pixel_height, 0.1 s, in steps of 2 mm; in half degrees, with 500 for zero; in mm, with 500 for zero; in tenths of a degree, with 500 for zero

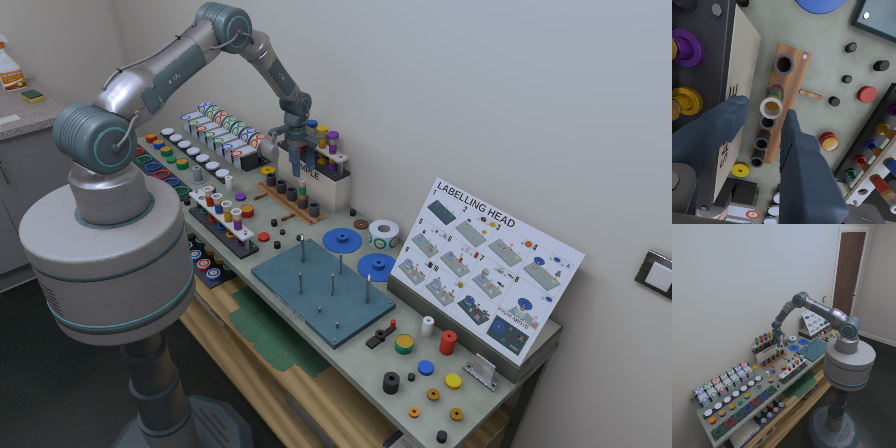R -111 889 1471, 0 100 0, -75 0 -66, 44. Base. Camera 1902, 1 60 80, 100 -2 0

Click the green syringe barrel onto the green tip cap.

R297177495500500500500 B500500500
